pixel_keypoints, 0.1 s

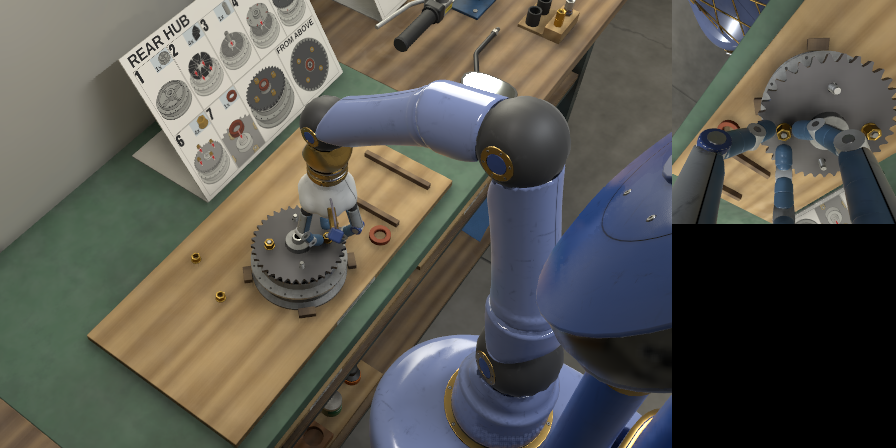R -13 13 1289, -1 59 81, -93 -31 22, 20, tips 0 -18 146, 15 9 146, -16 9 147. Camera 1157, 0 -60 -80

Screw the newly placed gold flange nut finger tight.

R490440500505509504477512496t500500501i500499500m500500500
